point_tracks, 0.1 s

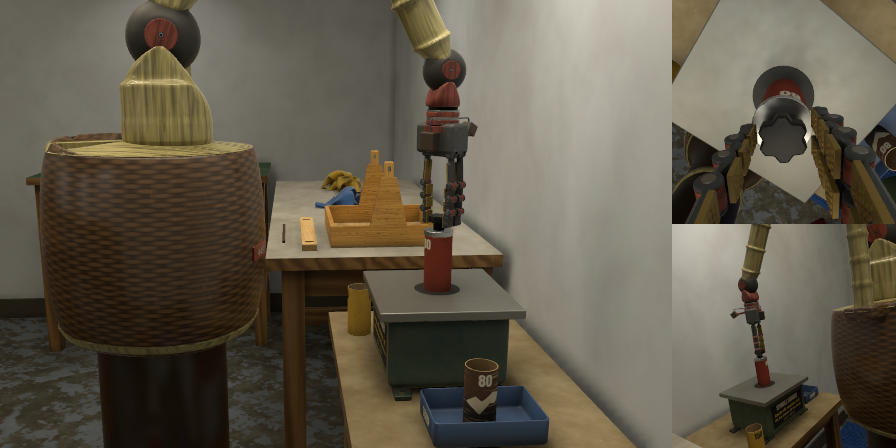R 205 -19 1339, 0 98 20, 67 15 -72, 48. Base. Camera 574, 0 -98 -20
0: (440.6, 152.5, 1.316)
1: (425.4, 210.9, 1.364)
2: (452.2, 215.6, 1.315)
base: (0.000, 0.000, 0.000)

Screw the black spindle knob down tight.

0: (440.5, 151.9, 1.315)
1: (423.1, 210.0, 1.367)
2: (454.2, 215.5, 1.310)
